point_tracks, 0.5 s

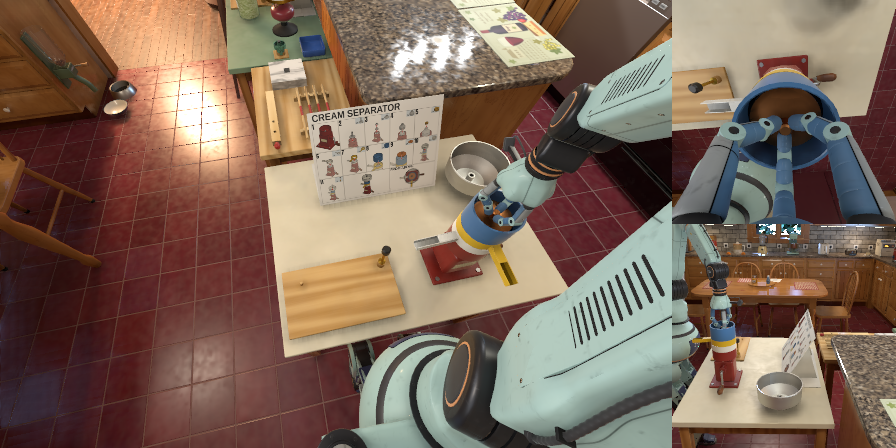R 351 -27 590, 0 47 88, 92 35 -19, 10, tips 0 -12 146, 12 7 146, -11 7 146. Base. Camera 795, 0 -47 -88
0: (529.9, 177.1, 0.484)
1: (488.0, 208.6, 0.593)
2: (502.2, 213.3, 0.588)
3: (0.000, -0.012, 0.146)
4: (0.012, 0.007, 0.146)
5: (-0.011, 0.007, 0.146)
base: (0.000, 0.000, 0.000)

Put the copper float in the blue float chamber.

0: (530.0, 176.9, 0.484)
1: (490.5, 209.1, 0.592)
2: (499.9, 212.2, 0.588)
3: (0.000, -0.013, 0.146)
4: (0.014, 0.007, 0.146)
5: (-0.012, 0.007, 0.146)
